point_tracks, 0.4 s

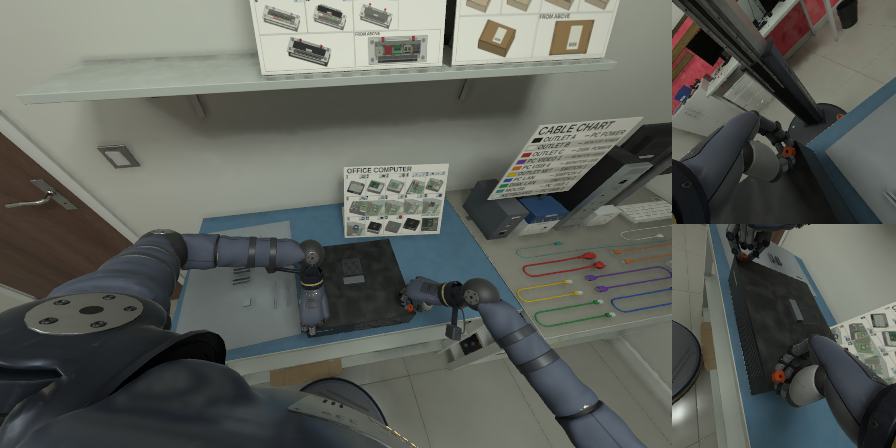R 227 249 678, 1 65 76, -82 -43 38, 10, tips 13 34 123, 24 60 125, 6 58 124, -10 40 59, -21 40 53. L -74 282 651, 1 65 76, -6 -76 65, 10, tips 16 -35 124, 24 -61 125, 6 -59 124, -10 -40 59, -21 -40 53. Base. Camera 788, 0 -65 -76
0: (421.5, 288.2, 0.587)
1: (414.8, 308.2, 0.673)
2: (405.5, 302.6, 0.684)
3: (0.013, 0.034, 0.123)
4: (0.024, 0.060, 0.125)
5: (0.006, 0.058, 0.124)
6: (-0.010, 0.040, 0.059)
7: (-0.021, 0.040, 0.053)
10: (305.3, 304.8, 0.560)
11: (309.7, 314.8, 0.661)
12: (309.6, 325.6, 0.641)
13: (0.016, -0.035, 0.124)
14: (0.024, -0.061, 0.125)
15: (0.006, -0.059, 0.124)
16: (-0.010, -0.040, 0.059)
17: (-0.021, -0.040, 0.053)
base: (0.000, 0.000, 0.000)

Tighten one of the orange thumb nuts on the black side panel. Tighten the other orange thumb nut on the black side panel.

0: (420.7, 288.4, 0.587)
1: (410.1, 308.6, 0.672)
2: (408.2, 302.1, 0.685)
3: (0.019, 0.054, 0.116)
4: (0.021, 0.049, 0.121)
5: (0.006, 0.051, 0.120)
6: (-0.010, 0.042, 0.056)
7: (-0.021, 0.041, 0.052)
10: (305.0, 305.3, 0.559)
11: (311.9, 318.0, 0.655)
12: (306.5, 322.9, 0.646)
13: (0.015, -0.049, 0.119)
14: (0.022, -0.051, 0.122)
15: (0.006, -0.054, 0.122)
16: (-0.010, -0.041, 0.056)
17: (-0.021, -0.041, 0.052)
